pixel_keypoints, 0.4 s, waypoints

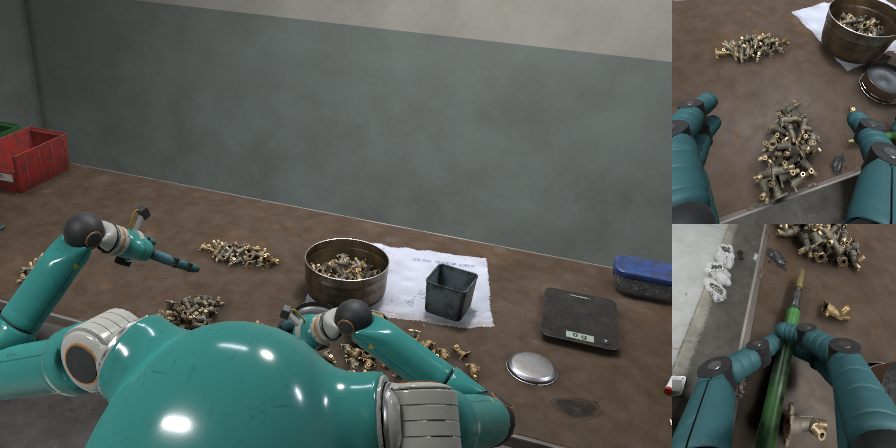R -138 258 1403, -73 34 59, 23 -69 69, 0, tips 0 -9 144, 12 0 143, -12 14 147. L -356 70 1439, 46 24 86, 80 30 -52, 123, tips 0 70 145, 12 -69 147, -12 -70 147. Camera 896, 5 -89 -45

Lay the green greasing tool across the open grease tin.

R484620489443647494446636493t500505498i500502501m500489496 L294530500356563501313532499t500500501i500500500m500501501
